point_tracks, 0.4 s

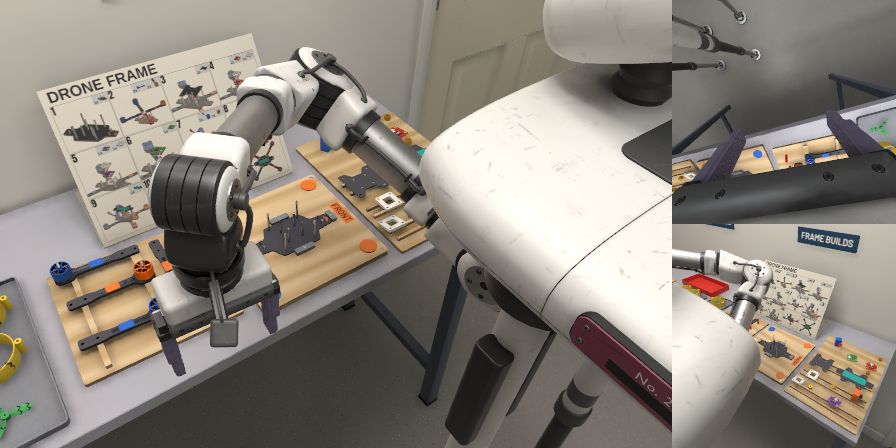R -126 134 646, -2 71 70, -86 34 -38, 102. Base. Camera 800, 2 -71 -70
0: (210.5, 271.8, 0.562)
1: (272.4, 318.7, 0.670)
2: (172.4, 363.9, 0.623)
base: (0.000, 0.000, 0.000)

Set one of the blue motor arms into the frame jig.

0: (167.3, 245.1, 0.643)
1: (206.1, 306.5, 0.730)
2: (163.6, 312.2, 0.723)
